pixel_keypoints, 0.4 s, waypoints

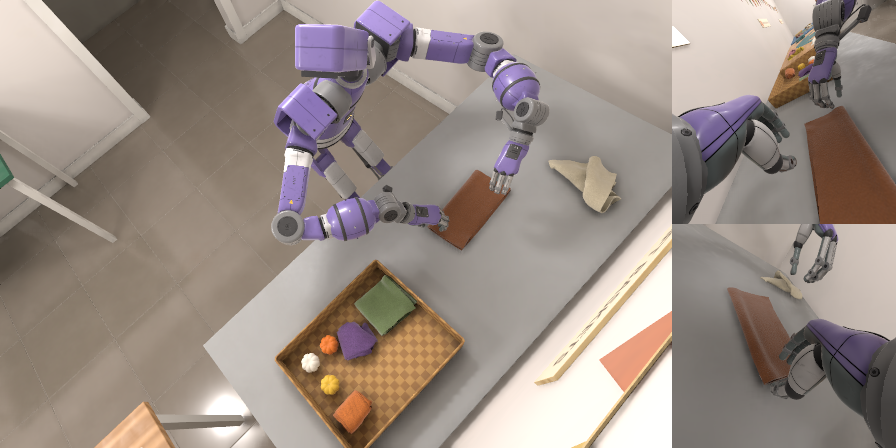R 310 -3 1346, 33 39 86, 94 -18 -28, 39, tips 15 20 124, 21 74 125, 4 74 125, -13 75 122. L 490 -124 1254, 7 62 79, 52 -69 50, 31, tips 15 -24 124, 21 -70 125, 4 -70 125, -13 -70 122. Base. Camera 1311, -19 -41 -89

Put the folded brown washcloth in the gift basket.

R590479523587503520601500523t500502500m500501500r500500500 L669394500662431498657445502t500499500i500500500m500500500r500500500 B500500500
